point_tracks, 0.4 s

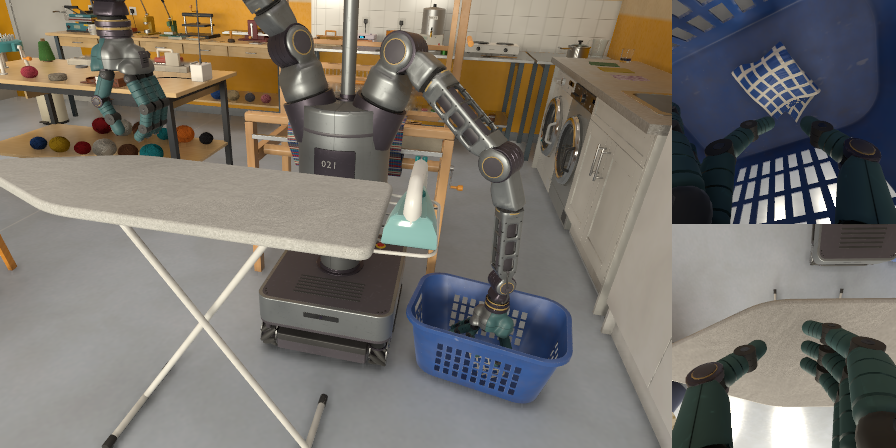R -565 -270 1261, -2 89 46, 97 13 -20, 60, tips 0 -45 232, 37 42 235, 0 43 235, -37 43 235. L 578 511 1768, -2 88 47, 71 35 -62, 44, tips 0 44 232, 37 -164 207, 0 -29 235, -37 -164 207. Camera 1340, 3 -89 -46
0: (123.3, 81.3, 1.206)
1: (119.1, 124.7, 1.269)
2: (144.4, 127.1, 1.254)
3: (0.000, -0.045, 0.232)
4: (0.037, 0.042, 0.235)
5: (0.000, 0.043, 0.235)
6: (-0.037, 0.043, 0.235)
10: (489.1, 330.4, 1.712)
11: (491.1, 358.7, 1.748)
12: (476.1, 350.1, 1.788)
13: (0.000, 0.044, 0.232)
14: (0.037, -0.164, 0.207)
15: (0.000, -0.029, 0.235)
16: (-0.037, -0.164, 0.207)

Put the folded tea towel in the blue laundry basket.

0: (123.3, 81.3, 1.206)
1: (119.1, 124.6, 1.270)
2: (144.4, 127.0, 1.254)
3: (0.000, -0.046, 0.232)
10: (489.2, 330.4, 1.712)
11: (489.7, 357.8, 1.752)
12: (477.5, 350.8, 1.784)
13: (0.000, 0.034, 0.232)
14: (0.037, -0.164, 0.206)
15: (0.000, -0.028, 0.234)
16: (-0.037, -0.164, 0.206)
